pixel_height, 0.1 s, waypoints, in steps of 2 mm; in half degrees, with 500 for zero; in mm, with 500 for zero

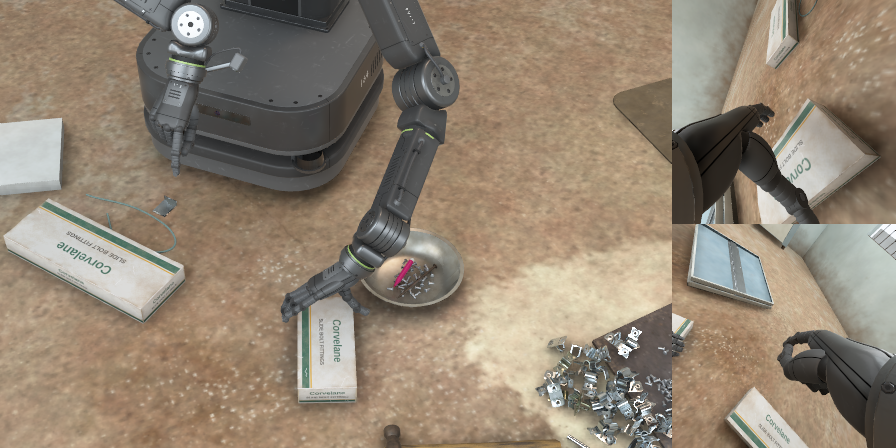R -238 1116 1286, 0 100 0, -36 0 -93, 0, tips 27 66 80, 25 93 102, 5 34 54, -8 32 49, -18 32 46. L -7 1418 1184, 1 95 -31, 100 0 3, 81, tips 13 30 90, 17 -110 90, 3 -111 91, -11 -109 88, -26 -105 71. Camera 1482, 1 71 71, 100 -1 0

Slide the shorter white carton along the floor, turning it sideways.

R184148183500500500500t500500500i500500500m500500500r500500500l500500500 L325327021500500500500t500499501i500502501m500501501r500502502l501501502
